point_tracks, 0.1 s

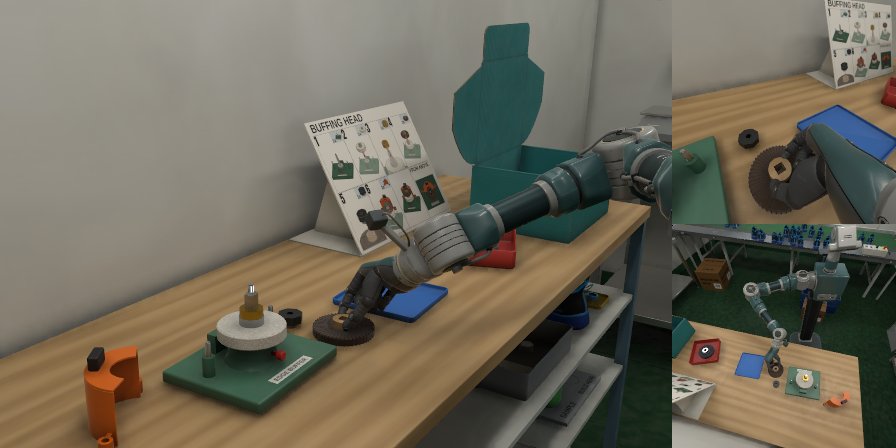R 16 150 1242, -57 81 13, -17 -28 94, 18, tips 15 24 124, 15 70 125, 7 43 71, -10 40 63, -21 39 56. Base. Camera 538, 1 -96 -29
0: (387.9, 256.2, 1.226)
1: (347.3, 320.7, 1.224)
2: (342.9, 311.6, 1.260)
3: (0.015, 0.024, 0.124)
4: (0.015, 0.070, 0.125)
5: (0.007, 0.043, 0.071)
6: (-0.010, 0.040, 0.063)
7: (-0.021, 0.039, 0.056)
base: (0.000, 0.000, 0.000)

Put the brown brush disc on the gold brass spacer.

0: (388.0, 256.0, 1.226)
1: (346.5, 318.7, 1.231)
2: (343.8, 313.1, 1.253)
3: (0.016, 0.029, 0.123)
4: (0.016, 0.065, 0.124)
5: (0.007, 0.043, 0.067)
6: (-0.010, 0.040, 0.059)
7: (-0.021, 0.039, 0.054)
